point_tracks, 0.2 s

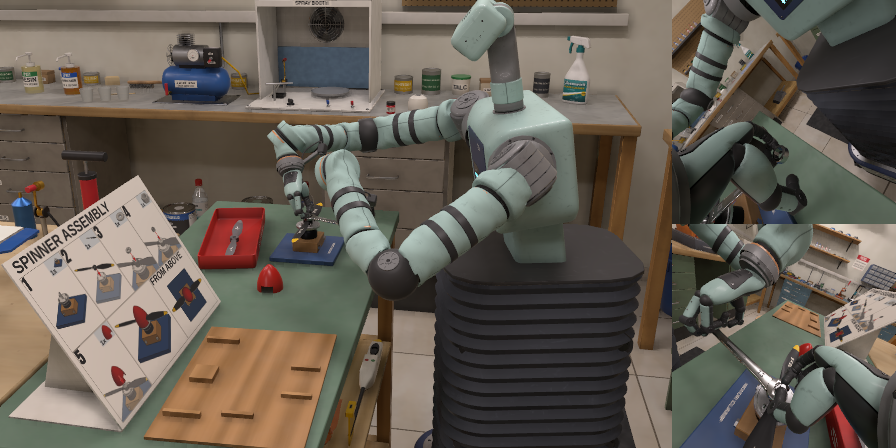R -63 -15 1673, 40 89 23, -26 35 -90, 1, tips 16 30 88, 15 50 90, 6 37 53. L 60 26 1599, 2 93 37, -43 34 -84, 20, tips 14 -18 90, 13 -65 92, 5 -36 62. Base. Camera 683, -1 -93 -36
0: (286.3, 169.6, 1.646)
1: (308.9, 215.1, 1.683)
2: (306.3, 218.2, 1.664)
3: (0.016, 0.030, 0.088)
4: (0.015, 0.050, 0.090)
5: (0.006, 0.037, 0.053)
10: (361.7, 183.2, 1.555)
11: (358.3, 238.0, 1.582)
12: (365.6, 231.6, 1.616)
13: (0.014, -0.018, 0.090)
14: (0.013, -0.065, 0.092)
15: (0.005, -0.036, 0.062)
base: (0.000, 0.000, 0.000)

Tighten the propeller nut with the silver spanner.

0: (286.4, 173.4, 1.648)
1: (309.3, 218.7, 1.685)
2: (306.7, 221.7, 1.667)
3: (0.015, 0.034, 0.087)
4: (0.016, 0.045, 0.089)
5: (0.006, 0.038, 0.053)
10: (361.4, 183.5, 1.557)
11: (358.7, 238.0, 1.586)
12: (364.7, 232.2, 1.616)
13: (0.014, -0.020, 0.090)
14: (0.014, -0.059, 0.090)
15: (0.005, -0.036, 0.061)
